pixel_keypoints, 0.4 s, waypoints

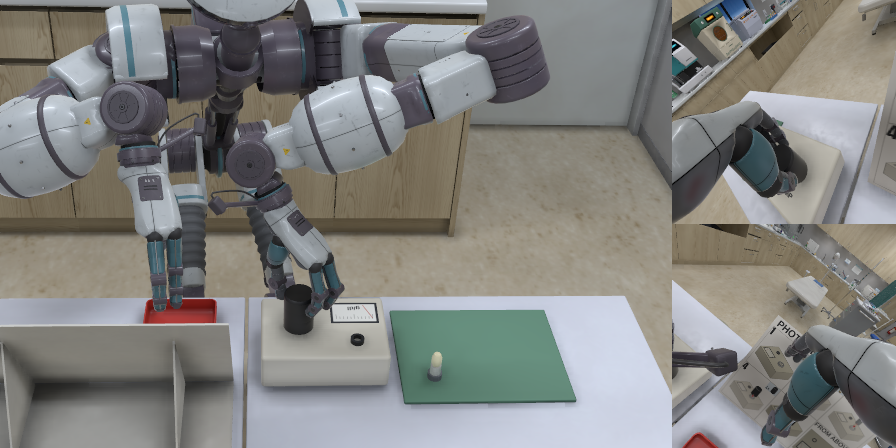R -267 71 1519, -5 81 58, 25 57 -78, 119, tips 21 -14 152, 30 130 154, 6 130 155. L -63 126 1657, -7 82 57, -85 -34 40, 45, tips 21 -23 153, 30 -88 154, 5 -89 155. Camera 1935, 5 -81 -58

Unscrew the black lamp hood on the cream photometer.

R325471500324526500334607500 L465524500450601498476615503t501484497i500510498m501505498
